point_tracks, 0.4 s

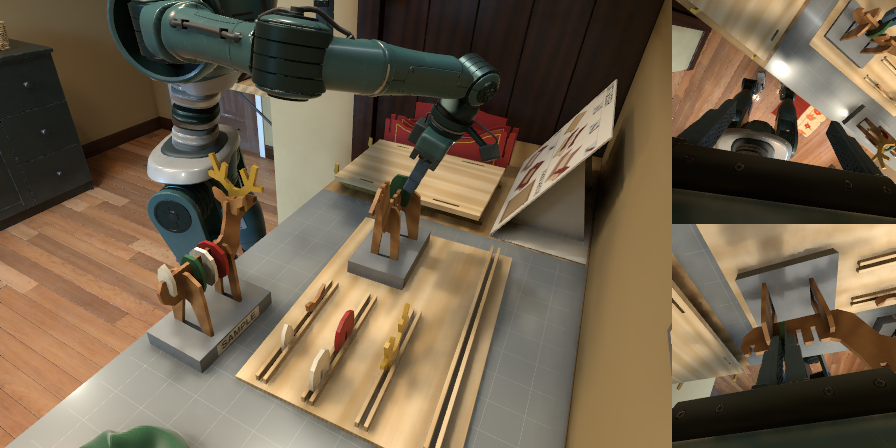R 138 -72 788, -32 69 65, -45 49 -75, 5. L -21 -361 840, -2 83 56, -8 55 -83, 110. Base. Camera 543, 2 -83 -56
0: (443.4, 128.1, 0.710)
1: (413.4, 180.2, 0.797)
2: (409.0, 186.0, 0.778)
10: (324.7, -35.9, 0.773)
11: (320.8, 43.4, 0.786)
12: (327.5, 30.1, 0.894)
base: (0.000, 0.000, 0.000)

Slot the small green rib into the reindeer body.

0: (441.5, 139.4, 0.721)
1: (411.7, 190.1, 0.806)
2: (408.2, 194.9, 0.791)
